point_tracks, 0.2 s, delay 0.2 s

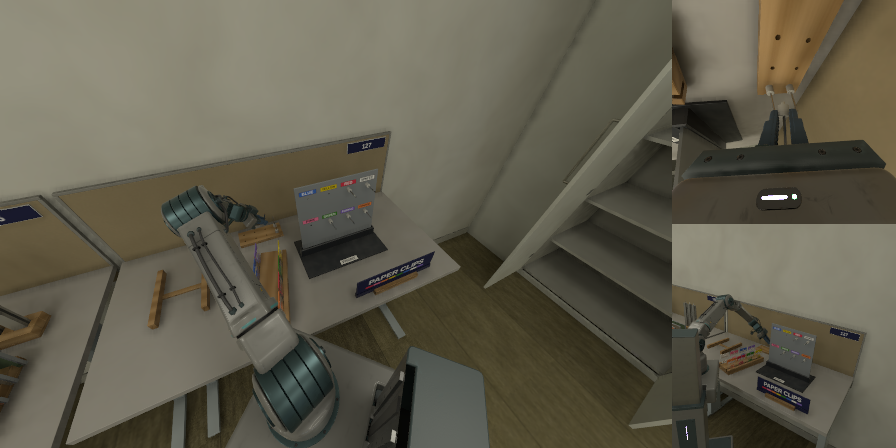R -329 -15 1015, 40 19 90, -65 -63 43, 14. Base. Head -69 43. Camera 787, 0 -73 -68
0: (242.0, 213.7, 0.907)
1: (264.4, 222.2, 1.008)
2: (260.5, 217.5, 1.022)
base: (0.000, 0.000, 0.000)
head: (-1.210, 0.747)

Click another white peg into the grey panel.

0: (246.7, 209.3, 0.836)
1: (266.5, 222.5, 0.938)
2: (264.9, 217.7, 0.949)
head: (-1.207, 0.747)
